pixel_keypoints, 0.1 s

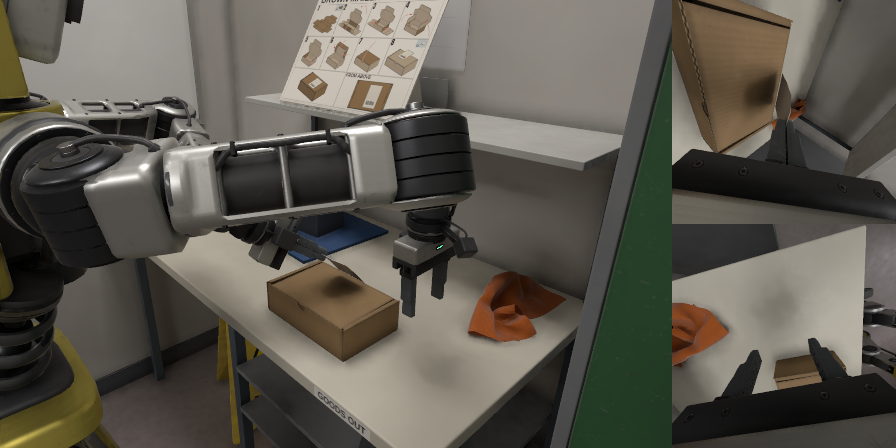R 146 126 794, 2 91 40, -74 29 -61, 66. L -31 54 889, 76 38 53, 42 -90 3, 0. Base. Camera 550, 0 -92 -39

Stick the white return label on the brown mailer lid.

R590514500 L429514505484543504481554504 B500500500
